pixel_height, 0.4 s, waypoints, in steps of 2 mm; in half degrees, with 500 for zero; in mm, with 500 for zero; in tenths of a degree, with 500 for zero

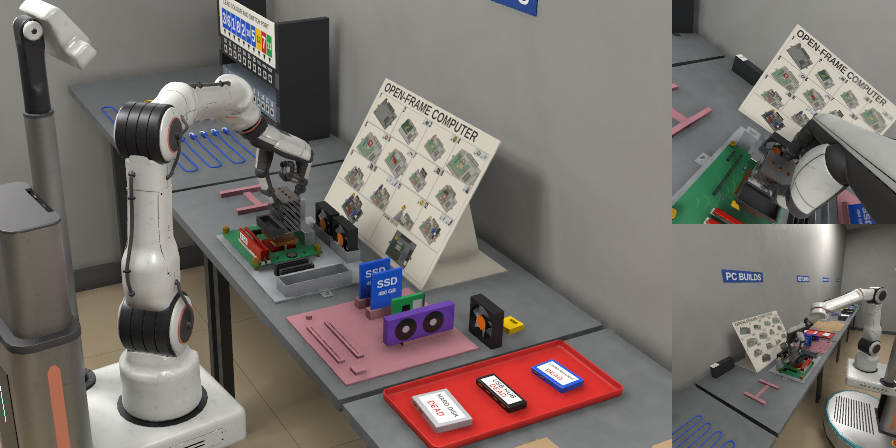R -118 948 2186, -1 100 1, 89 0 45, 20, tips 20 37 176, 22 94 178, 9 64 89, -15 61 79, -31 59 72. Base. Camera 1888, 0 42 91, 100 0 0

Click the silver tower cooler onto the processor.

R284197467501500500485t504540486i506462485m500500500r500500500l501500500 B500500500
